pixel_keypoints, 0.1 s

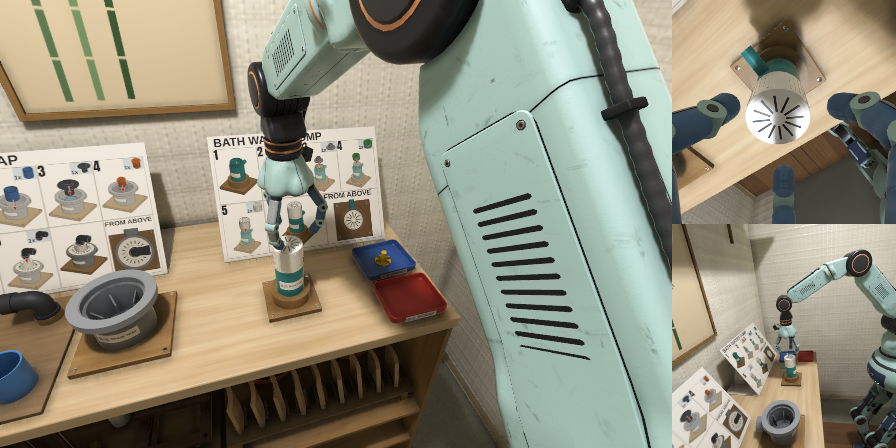R -86 9 628, -1 82 57, 66 44 -62, 71, tips 0 -44 147, 38 21 147, -38 21 147. Base. Camera 550, 3 -82 -57

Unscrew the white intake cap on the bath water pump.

R447430512438497513467532508t500500500i500500500m500500500 B500500500
